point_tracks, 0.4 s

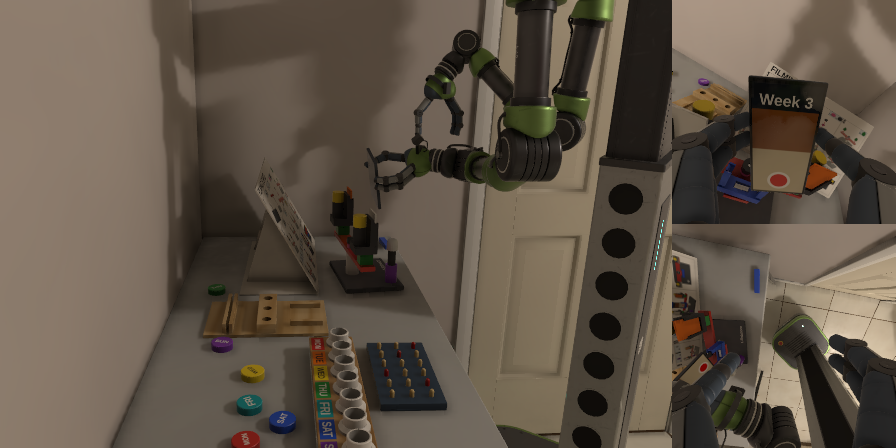R 282 -262 1663, -2 96 28, 94 -8 33, 97, tips 0 -58 145, 12 56 147, -12 57 146. L 99 -128 1500, -96 26 -11, -25 -63 74, 65, tips 0 41 144, 12 -41 146, -12 -41 146. Base. Camera 578, 2 -96 -28
0: (439.2, 85.1, 1.629)
1: (417.4, 129.8, 1.643)
2: (454.6, 128.7, 1.682)
3: (0.000, -0.058, 0.145)
4: (0.012, 0.056, 0.147)
5: (-0.012, 0.057, 0.146)
10: (419.3, 160.0, 1.513)
11: (369.3, 162.7, 1.531)
12: (379.5, 181.7, 1.469)
13: (0.000, 0.041, 0.144)
14: (0.012, -0.041, 0.146)
15: (-0.012, -0.041, 0.146)
base: (0.000, 0.000, 0.000)

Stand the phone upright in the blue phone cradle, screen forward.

0: (439.2, 85.1, 1.629)
1: (417.4, 129.7, 1.643)
2: (454.6, 128.7, 1.682)
4: (0.012, 0.057, 0.146)
10: (418.4, 173.0, 1.530)
11: (369.6, 172.6, 1.536)
12: (377.5, 181.0, 1.473)
13: (0.000, 0.007, 0.136)
14: (0.012, -0.012, 0.140)
15: (-0.012, -0.013, 0.140)
